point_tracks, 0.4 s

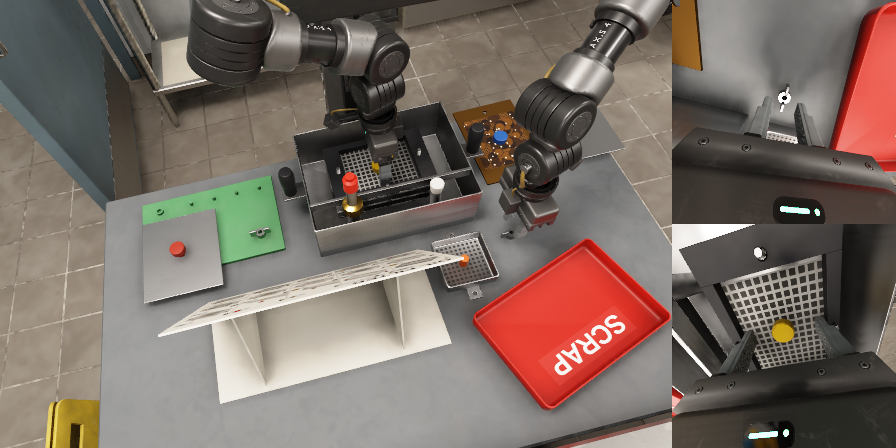R 88 -126 991, 9 50 86, -22 -83 51, 82. L 340 -1 916, 9 50 86, 28 82 -50, 32. Base. Camera 865, -9 -50 -86
0: (376.8, 121.5, 0.888)
1: (384.5, 180.9, 0.965)
2: (371.4, 143.0, 1.017)
10: (530.9, 186.5, 0.812)
11: (520.7, 233.5, 0.903)
12: (507.9, 211.2, 0.929)
base: (0.000, 0.000, 0.000)

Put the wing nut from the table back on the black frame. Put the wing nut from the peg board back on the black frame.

0: (376.2, 115.9, 0.875)
1: (383.5, 175.7, 0.953)
2: (370.9, 139.2, 1.002)
